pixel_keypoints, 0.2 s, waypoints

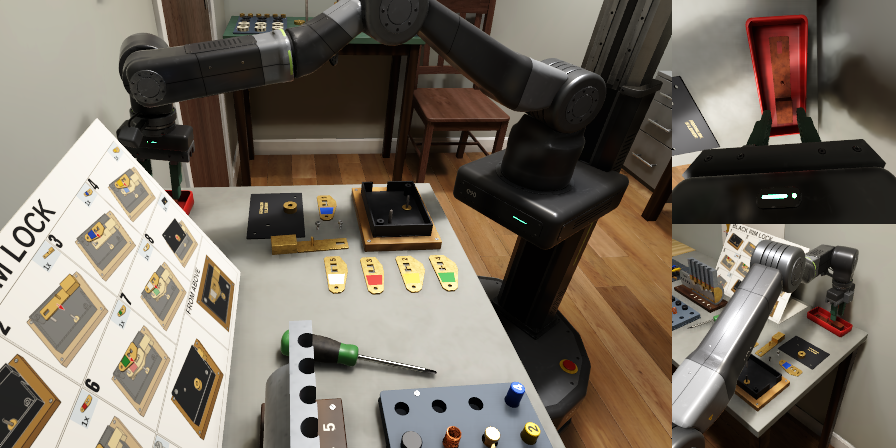R -309 -61 803, -12 80 58, -99 -8 -9, 36. Base. Camera 489, 3 -81 -58

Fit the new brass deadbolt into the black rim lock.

R326336473352434480316433471 B500500500
